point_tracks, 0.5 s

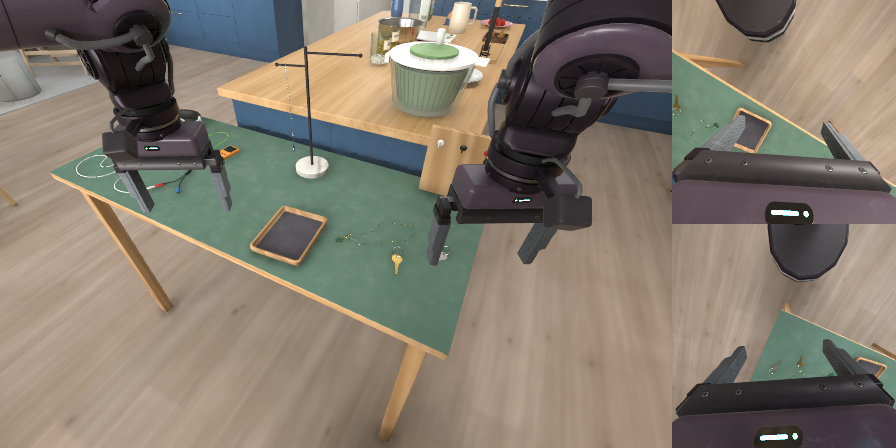R 185 37 406, 0 73 68, -100 1 -1, 110. L -228 -33 483, 0 73 69, -100 1 -1, 110. Base. Camera 543, 0 -73 -68
0: (516.2, 173.9, 0.324)
1: (530.1, 251.6, 0.406)
2: (428.9, 252.9, 0.405)
10: (154.5, 127.9, 0.401)
11: (142.3, 201.9, 0.483)
12: (228.1, 200.9, 0.484)
base: (0.000, 0.000, 0.000)

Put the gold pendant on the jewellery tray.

0: (516.6, 173.4, 0.327)
1: (530.4, 251.0, 0.409)
2: (429.9, 252.2, 0.408)
10: (157.3, 127.2, 0.404)
11: (144.4, 201.1, 0.485)
12: (229.9, 200.3, 0.486)
base: (0.075, -0.007, -0.190)
